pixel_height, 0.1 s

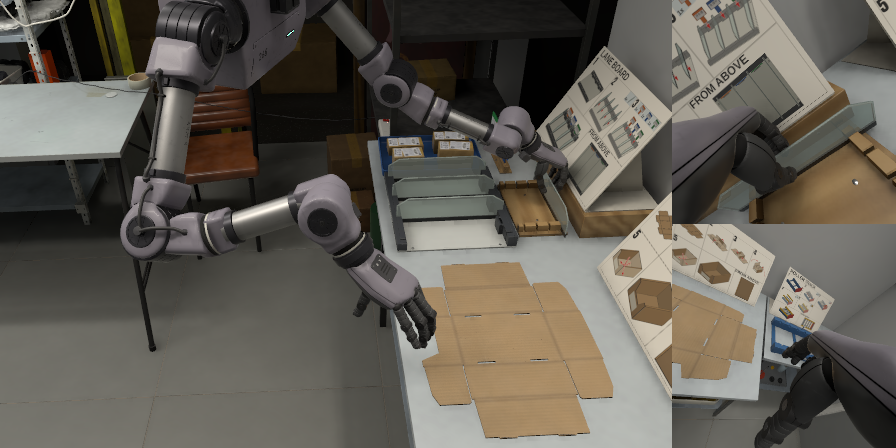R 73 746 756, 0 100 0, 93 0 -38, 96, tips 15 -12 123, 26 105 124, 5 106 125, -16 106 122, -40 102 103. L 543 954 1445, 8 100 0, -100 8 -4, 13, tips 15 -33 124, 22 -61 126, 5 -61 125, -12 -61 122, -31 -62 109. Base. Camera 1016, -1 59 81, 100 2 0

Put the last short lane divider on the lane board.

R392319270 L549188062500501500497t500498500i500503500m500502500r500502500l500502500 B500500500
